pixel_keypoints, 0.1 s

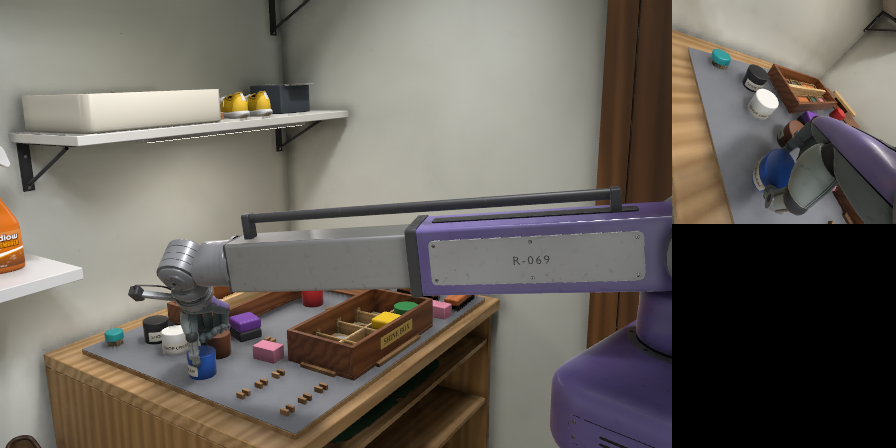R -251 236 1154, 3 97 22, 4 -22 97, 27, tips 15 15 122, 15 79 123, 6 36 86, -9 31 79, -18 32 70. Base. Camera 535, -3 -97 -22

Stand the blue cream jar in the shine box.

R360596500363694506367682495t501501499i501490500m500499498r500499497l501499497 B500500500
